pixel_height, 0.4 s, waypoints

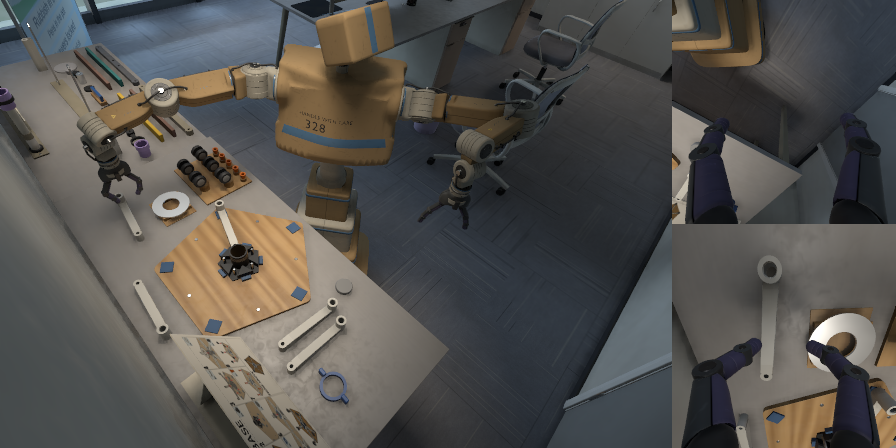R -640 968 885, 1 100 2, 76 -2 64, 52, tips 0 -34 146, 0 34 147. L 435 883 774, 0 100 0, 99 0 -12, 126, tips 0 75 146, 0 -74 147. Base. Camera 1067, 7 76 64, 100 -9 0

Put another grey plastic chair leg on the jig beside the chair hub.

R126194098t500500500i500500500 L442221183i500500500 B479454518
